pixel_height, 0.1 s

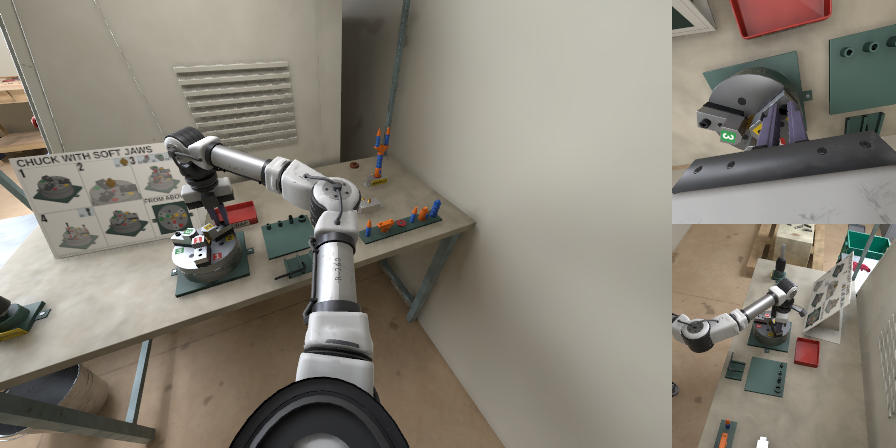R -331 427 488, 0 100 1, 92 0 40, 12. Base. Camera 548, 0 67 74, 100 0 0

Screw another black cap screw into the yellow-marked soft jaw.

R221220120500558500488 B500500500
